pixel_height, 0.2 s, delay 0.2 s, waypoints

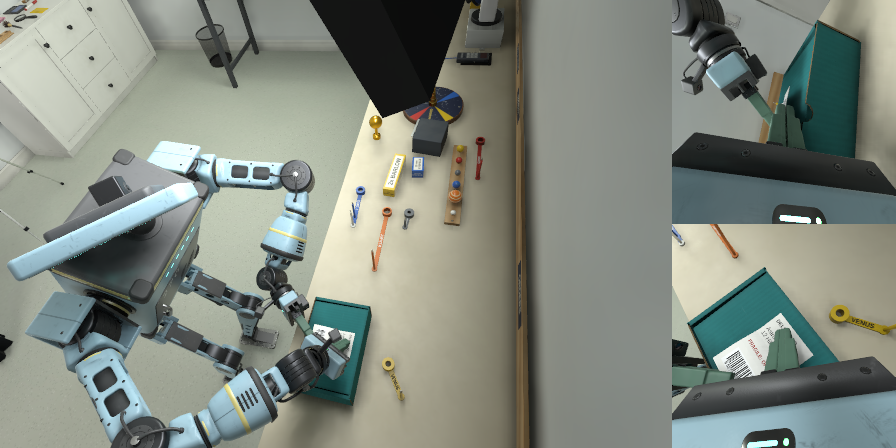R -120 991 334, 42 75 51, 78 0 -63, 0. L -209 992 359, 57 10 -81, -13 99 3, 0. Base. Camera 1082, -12 80 59, 99 14 0

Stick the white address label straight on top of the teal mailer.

R344344084498500502500 L308335095500501500512 B500500500
